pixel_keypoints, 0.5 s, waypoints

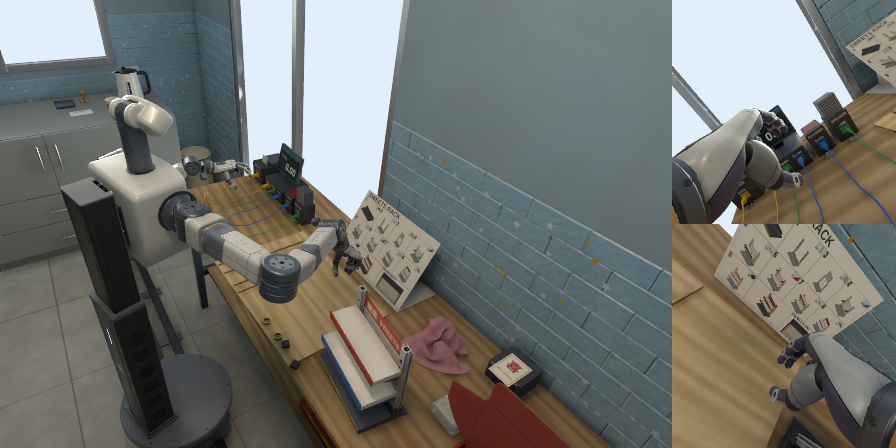R 22 164 1522, -19 87 46, 76 -17 63, 38, tips 15 20 124, 23 73 126, 6 73 125, -10 40 66, -22 39 60. L -419 -195 1966, 53 57 62, -76 65 5, 70, tips 15 -5 125, 24 -89 126, 7 -89 125, -10 -40 66, -22 -39 60. Base. Camera 1176, 6 -82 -57

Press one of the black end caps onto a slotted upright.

R485562509472603519489599512t500500501i500500500m500500500l500500500 L387407500399442500412425500t500500500i500500500m500500500r500500500l500501500
